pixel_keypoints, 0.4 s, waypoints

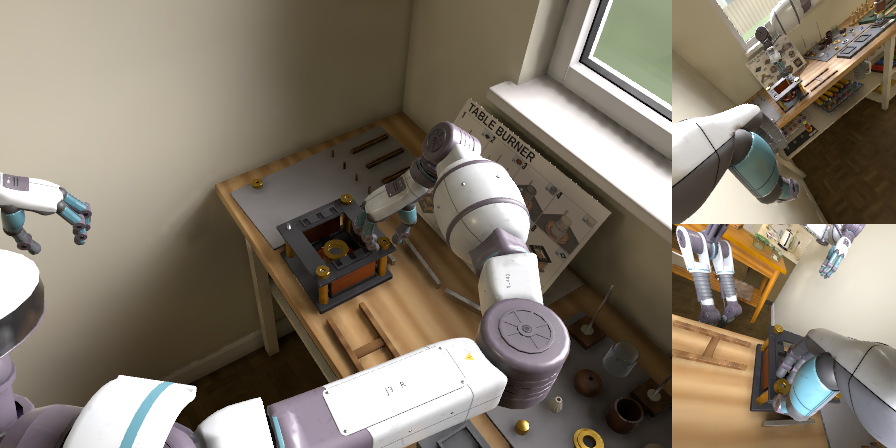R 104 31 1263, 0 65 76, -99 10 -9, 28, tips 21 34 153, 34 83 155, 9 82 155. L -518 29 1106, 1 66 75, -93 28 -23, 58, tips 21 -19 153, 30 -97 154, 6 -97 155. Base. Camera 1100, 0 -66 -75

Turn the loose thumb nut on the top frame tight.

R551462502551517504543525498t501507500i500494500m500495500 L196455500200530500240514499t500500500i501500500m500500499 B500500500
